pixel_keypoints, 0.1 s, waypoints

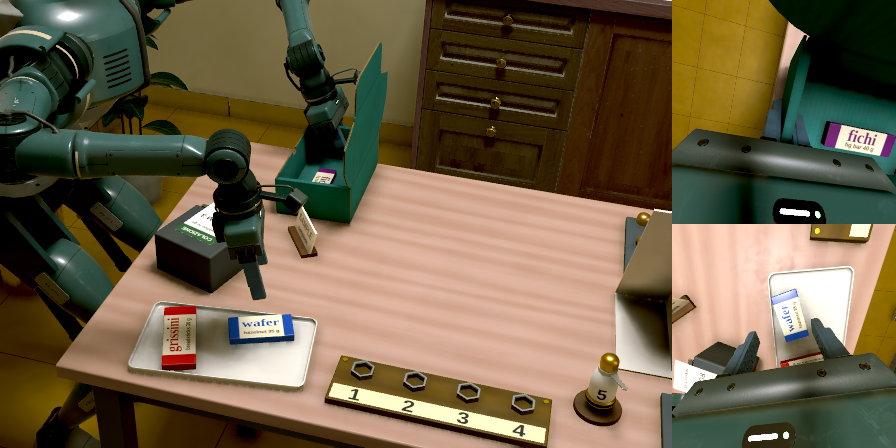R -116 75 1424, 16 81 57, 3 57 -82, 73. L 21 -146 1912, 38 82 42, -25 53 -81, 9. Base. Camera 977, 4 -83 -56

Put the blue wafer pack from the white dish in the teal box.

R404495501421563501425620501 L485316502508396504510389500 B500500500
